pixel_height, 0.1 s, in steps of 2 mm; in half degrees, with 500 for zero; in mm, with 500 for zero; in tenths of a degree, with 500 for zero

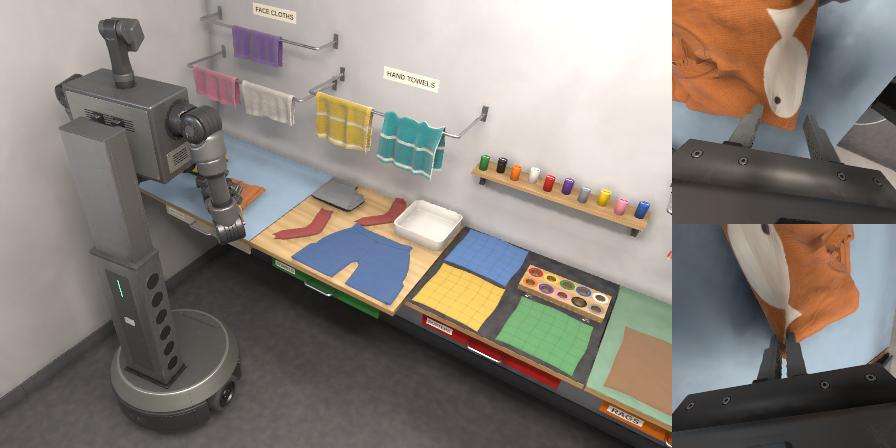R -382 1302 1869, 18 82 55, 37 -57 73, 8. L -501 1283 1919, 6 99 13, -42 14 -90, 55. Base. Camera 2112, 2 60 80, 100 -3 0

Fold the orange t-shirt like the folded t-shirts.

R237204405500500500499 L211197406499498500500 B500500500
